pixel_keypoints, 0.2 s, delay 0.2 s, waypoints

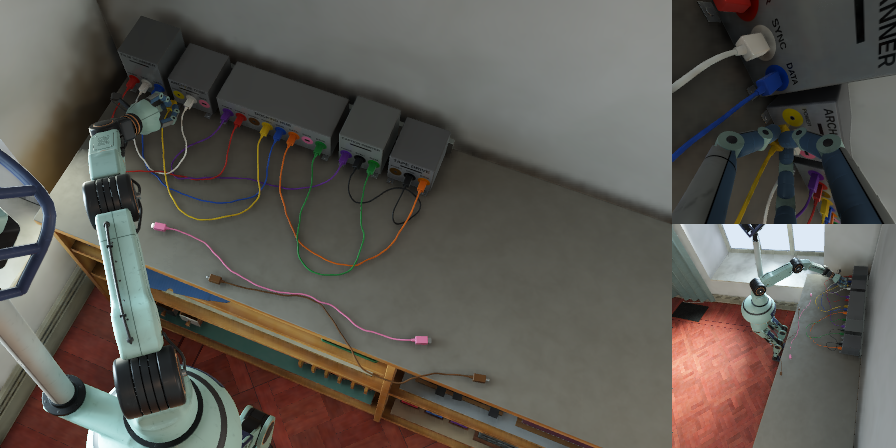R -458 -326 1969, 41 -45 79, 82 -20 -54, 5, tips 0 -13 146, 1 1 140, -13 11 147. Base. Camera 2512, 0 -43 -90

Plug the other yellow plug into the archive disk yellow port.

R308341506331318505339313502t500521488i487492490m526482481 B500501500
